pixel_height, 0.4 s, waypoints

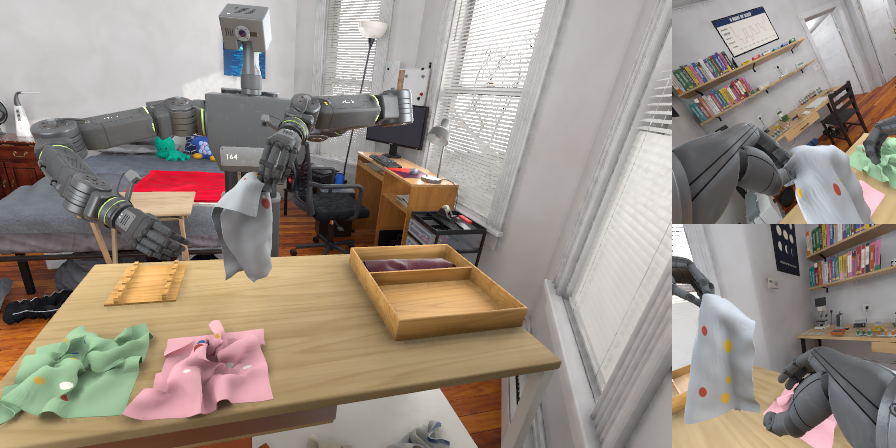R -293 310 624, 75 59 31, 50 -20 -84, 37, tips 13 14 104, 18 64 105, 4 64 105, -10 64 102, -23 65 92. L -129 175 663, -25 90 -36, 1 37 93, 0, tips 14 -36 103, 17 -49 106, 5 -46 105, -11 -41 103, -23 -42 92. Base. Camera 499, 3 37 93, 100 -8 0

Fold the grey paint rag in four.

R197255163517485499491t500502501i499498501m500499501r500499500l500499500 L264177324t504466478i499524488m500511494r500500500l500500500 B500500500
